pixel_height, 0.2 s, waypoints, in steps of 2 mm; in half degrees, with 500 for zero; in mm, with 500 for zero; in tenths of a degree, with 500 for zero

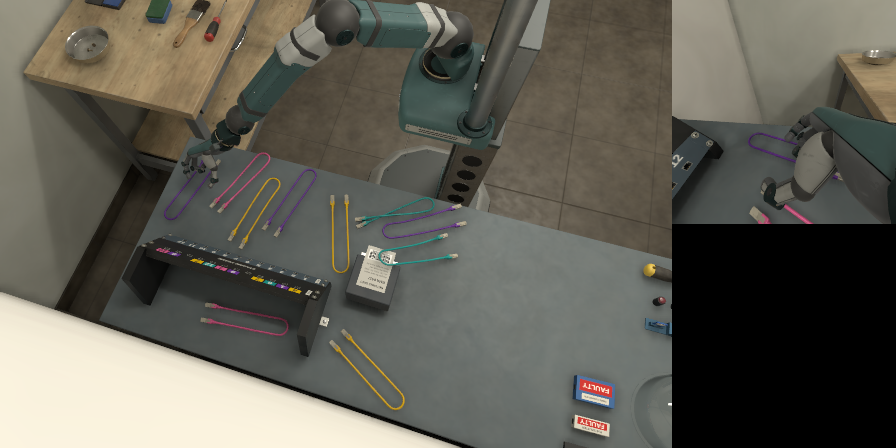R -452 1159 614, -21 73 -65, -88 15 45, 42, tips 15 7 119, 15 86 119, 6 43 74. Base. Camera 2090, -5 93 38, 100 5 0

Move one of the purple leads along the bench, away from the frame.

R198180466500500500499t500500500i500500501m500500500 B439500501
